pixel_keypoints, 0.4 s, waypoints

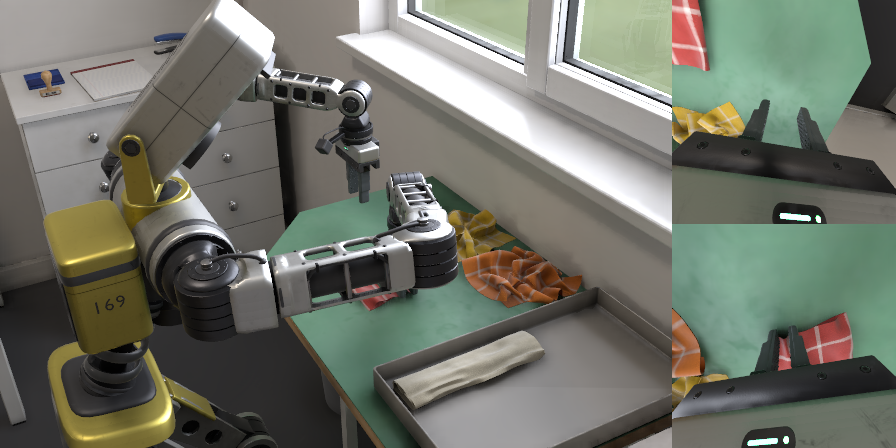R 133 121 1482, 5 86 50, -92 24 -32, 15. L 47 -67 1665, 5 86 50, -43 -44 79, 40. Base. Camera 875, -5 -86 -50

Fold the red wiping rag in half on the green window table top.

R569518502 L519373500 B500500500
